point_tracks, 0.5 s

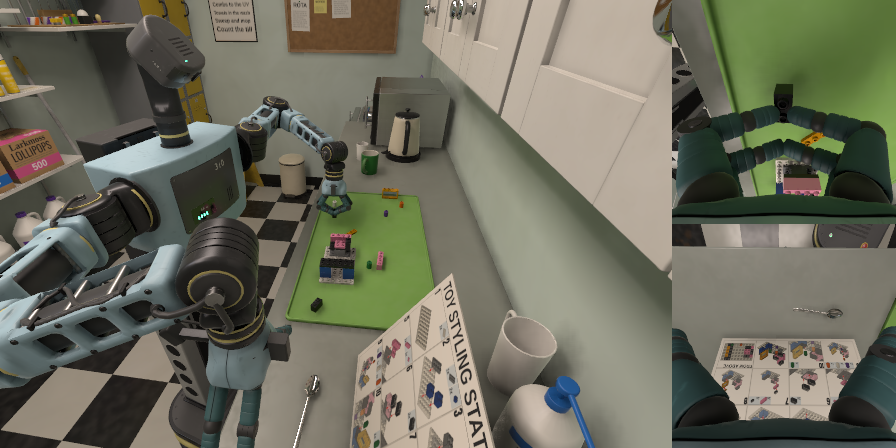R -104 221 415, 0 83 55, 12 -55 83, 112, tips 19 -95 113, 19 94 113, -19 94 113, -19 -94 113. L -6 -28 1118, -1 92 40, 100 3 -6, 6, tips 19 10 108, 19 -11 109, -19 -6 107, -19 6 107. Base. Camera 636, 0 -83 -55
0: (239.0, 334.3, 0.349)
1: (235.3, 452.0, 0.361)
2: (269.5, 349.6, 0.470)
3: (0.019, -0.095, 0.113)
4: (0.019, 0.094, 0.113)
5: (-0.019, 0.094, 0.113)
6: (-0.019, -0.094, 0.113)
10: (333.3, 181.5, 1.070)
11: (336.8, 215.0, 1.117)
12: (329.5, 214.7, 1.119)
13: (0.019, 0.010, 0.108)
14: (0.019, -0.011, 0.109)
15: (-0.019, -0.006, 0.107)
16: (-0.019, 0.006, 0.107)
base: (0.000, 0.000, 0.000)

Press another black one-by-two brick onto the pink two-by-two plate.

0: (239.1, 334.9, 0.349)
1: (235.4, 452.6, 0.361)
2: (269.6, 350.0, 0.470)
10: (332.2, 182.5, 0.936)
11: (334.9, 220.5, 0.983)
12: (328.4, 220.2, 0.984)
13: (0.019, 0.005, 0.104)
14: (0.019, -0.003, 0.103)
15: (-0.019, 0.000, 0.103)
16: (-0.019, 0.000, 0.103)
